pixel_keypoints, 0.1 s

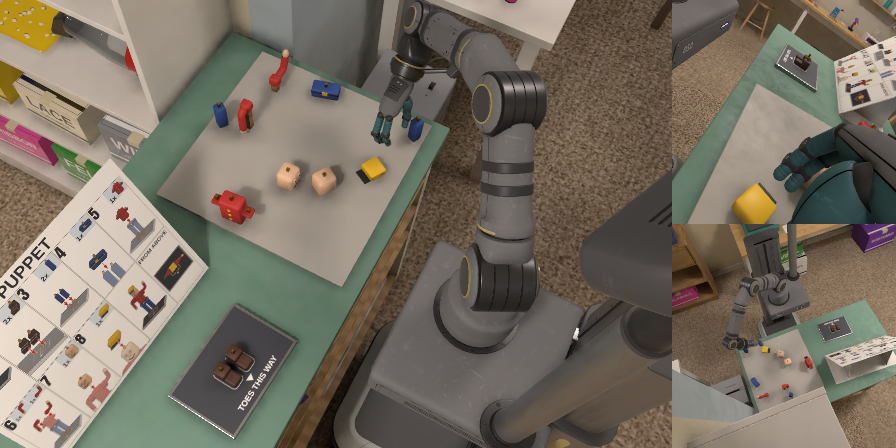R 115 -179 1310, 10 56 82, -69 64 -35, 42, tips 13 12 104, 18 67 105, 3 67 106. Base. Camera 1198, 3 -45 -89

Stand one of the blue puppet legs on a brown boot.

R576261519586320516565342519t500499500i500500500m500501500 B500500500
